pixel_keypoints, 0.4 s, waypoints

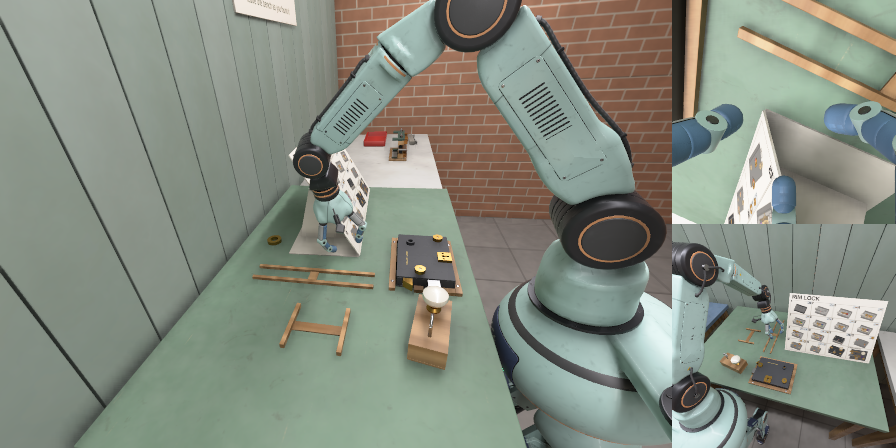R 20 36 779, 26 70 66, -92 -1 38, 60, tips 0 -38 146, 33 19 146, -33 19 147. Base. Camera 524, -6 -87 -49

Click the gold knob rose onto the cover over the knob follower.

R452473522477521538453514529t500500500i499500500m500500500
